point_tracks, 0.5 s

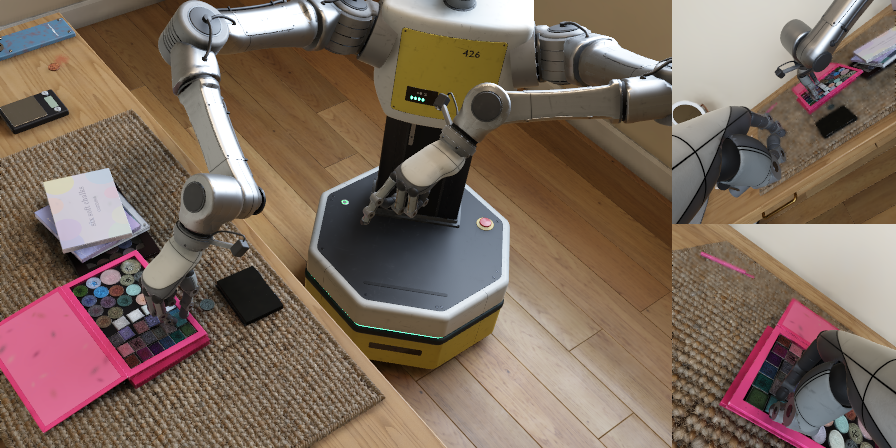R -272 156 1586, 3 68 73, -79 46 -40, 0, tips 17 40 134, 17 62 135, 7 47 78, -11 44 70. L 111 -18 1587, -21 74 64, 76 -29 58, 0, tips 27 -85 102, 31 -119 131, 6 -44 71, -10 -41 63. Camera 1319, 8 -68 -73
0: (165.2, 269.1, 1.498)
1: (181.6, 311.0, 1.590)
2: (171.6, 316.9, 1.582)
3: (0.017, 0.040, 0.134)
4: (0.017, 0.062, 0.135)
5: (0.007, 0.047, 0.078)
6: (-0.011, 0.044, 0.070)
10: (418.3, 157.4, 1.511)
11: (403.8, 210.8, 1.593)
12: (395.4, 214.0, 1.581)
13: (0.027, -0.085, 0.102)
14: (0.031, -0.119, 0.131)
15: (0.006, -0.044, 0.071)
16: (-0.010, -0.041, 0.063)

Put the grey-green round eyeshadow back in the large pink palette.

0: (165.0, 268.1, 1.496)
1: (182.4, 309.7, 1.588)
2: (170.5, 316.6, 1.579)
3: (0.016, 0.036, 0.134)
4: (0.017, 0.064, 0.136)
5: (0.007, 0.047, 0.079)
6: (-0.011, 0.043, 0.071)
10: (418.2, 157.4, 1.511)
11: (403.8, 210.7, 1.593)
12: (395.4, 214.0, 1.581)
13: (0.027, -0.085, 0.103)
15: (0.006, -0.044, 0.070)
